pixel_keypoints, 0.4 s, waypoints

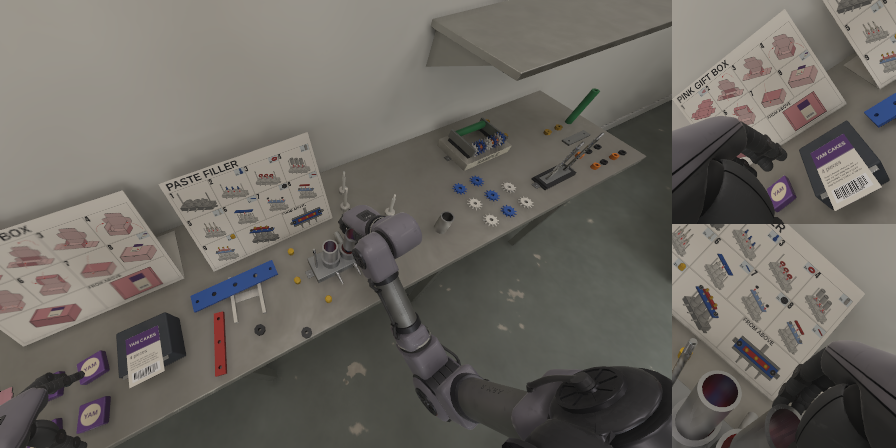R 44 32 723, -4 43 90, -55 -76 33, 35, tips 14 20 124, 23 70 125, 5 71 126, -12 43 56, -28 40 51. L -455 327 456, 0 53 85, 56 70 -44, 96, tips 15 12 123, 26 -105 124, 5 -106 125, -16 -106 122, -40 -102 103. Base. Head -34 58. Camera 776, 0 -53 -85

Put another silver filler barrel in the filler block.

R518488513516526514508508507t504535488i499483495m500482493r500500500l500500500 L165788501244831501236730501
